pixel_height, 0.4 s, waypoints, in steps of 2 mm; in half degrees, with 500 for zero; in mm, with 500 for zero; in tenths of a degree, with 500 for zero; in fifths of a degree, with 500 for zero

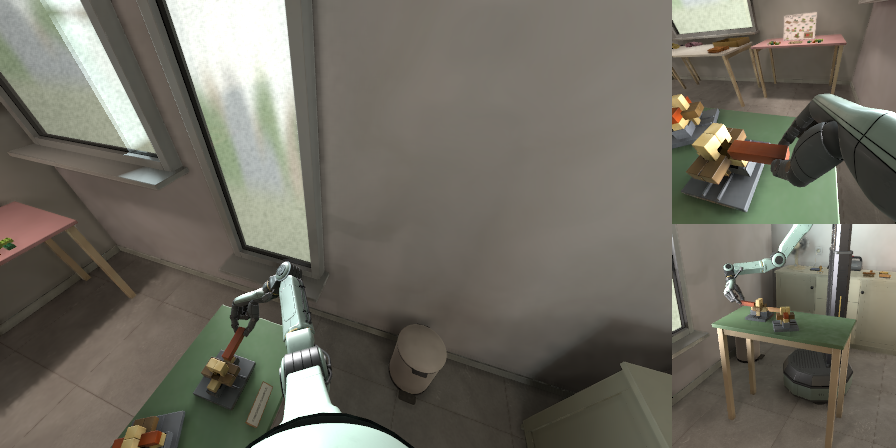R -329 828 416, -22 77 -60, -93 1 36, 7, tips 19 34 148, 21 73 150, 7 48 78, -13 46 71. Base. Head -4 40. Camera 1683, 0 64 77, 100 0 0

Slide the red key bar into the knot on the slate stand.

R240330425495501500493t503522493i503479492m500501501r500500500 B500500500 E500501
